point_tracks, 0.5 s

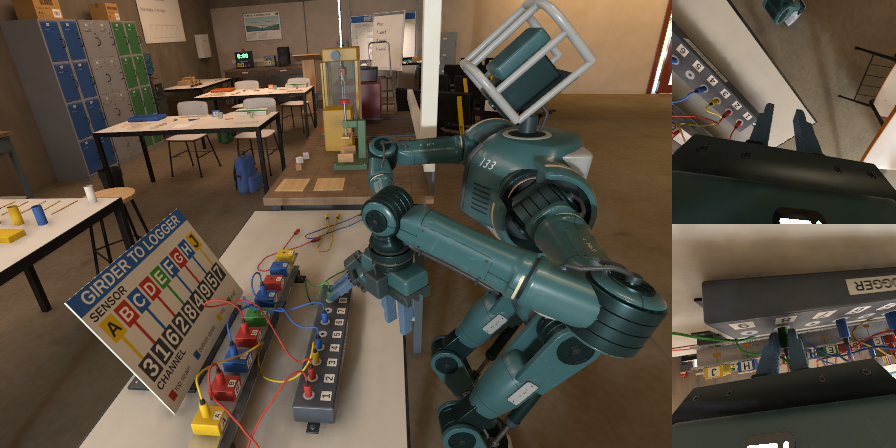R -8 180 1058, -74 64 18, 14 42 -90, 13. L 105 163 692, 14 87 47, 54 33 -77, 29. Base. Camera 672, -6 -90 -42
0: (366.9, 263.6, 1.036)
1: (330.9, 289.0, 1.072)
2: (332.6, 296.2, 1.043)
10: (391.7, 260.4, 0.636)
11: (406.9, 326.7, 0.673)
12: (387.9, 312.2, 0.711)
base: (0.000, 0.000, 0.000)

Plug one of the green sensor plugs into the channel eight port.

0: (366.6, 263.1, 1.035)
1: (330.5, 286.9, 1.079)
2: (333.0, 297.7, 1.036)
10: (391.2, 260.3, 0.636)
11: (406.5, 326.6, 0.673)
12: (387.6, 312.0, 0.711)
